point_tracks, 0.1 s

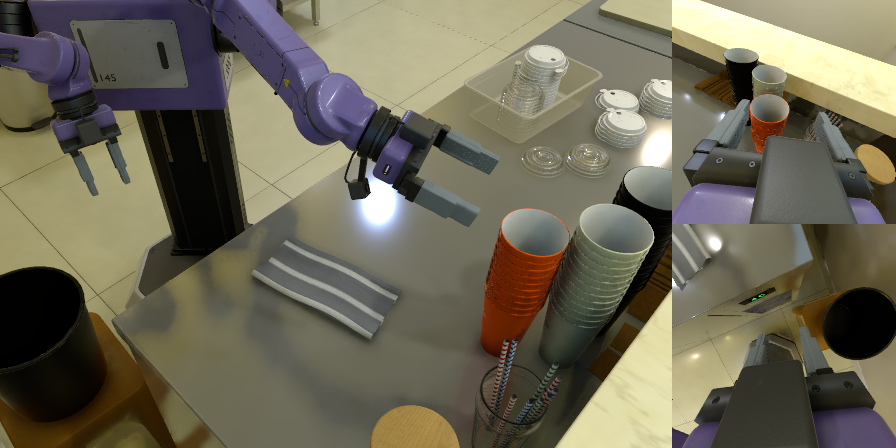R -393 -73 1011, 22 88 43, -84 39 -37, 45. L 175 -46 728, 88 47 -7, -40 66 -64, 94. Camera 816, -1 -70 -71
0: (79.3, 114.2, 0.959)
1: (125.7, 173.9, 1.023)
2: (88.7, 187.5, 0.999)
10: (390.4, 141.1, 0.736)
11: (464.0, 215.2, 0.691)
12: (486.6, 158.9, 0.764)

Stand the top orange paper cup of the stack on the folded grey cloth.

0: (79.2, 114.2, 0.959)
1: (125.6, 173.9, 1.023)
2: (88.6, 187.6, 0.999)
10: (406.7, 152.5, 0.767)
11: (478.1, 224.1, 0.723)
12: (498.4, 169.1, 0.796)
